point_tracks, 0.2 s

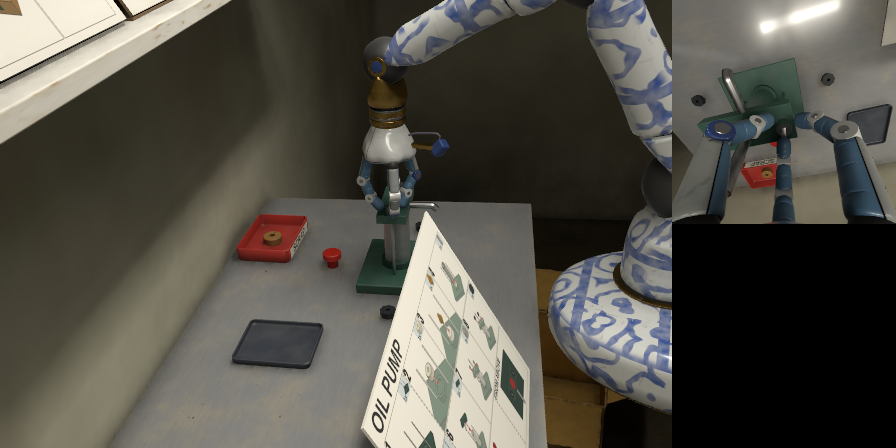R 96 -34 1241, 7 88 46, -83 31 -47, 27, tips 0 -22 146, 19 11 146, -19 10 146. Base. Camera 721, -8 -88 -47
0: (387.7, 138.4, 1.185)
1: (401.1, 199.4, 1.252)
2: (379.4, 207.5, 1.230)
3: (0.000, -0.022, 0.146)
4: (0.019, 0.011, 0.146)
5: (-0.019, 0.010, 0.146)
base: (0.000, 0.000, 0.000)

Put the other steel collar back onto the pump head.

0: (387.0, 124.2, 1.173)
1: (400.7, 186.5, 1.240)
2: (378.5, 194.6, 1.218)
3: (0.000, -0.021, 0.147)
4: (0.020, 0.011, 0.146)
5: (-0.019, 0.011, 0.146)
